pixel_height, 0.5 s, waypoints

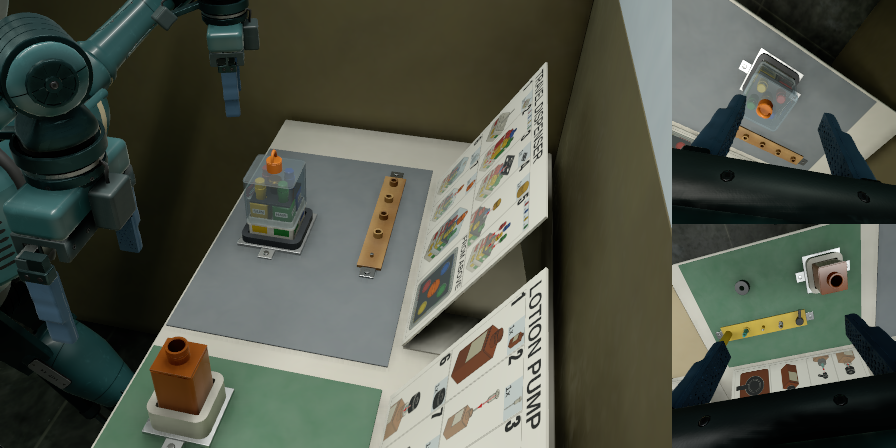R -210 425 454, 0 100 0, 23 0 97, 110. L -151 493 936, 1 100 0, -10 0 100, 70. Base. Camera 743, 0 62 79, 100 -1 0

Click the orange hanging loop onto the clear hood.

R098280318 L225092253500500501500 B500500500
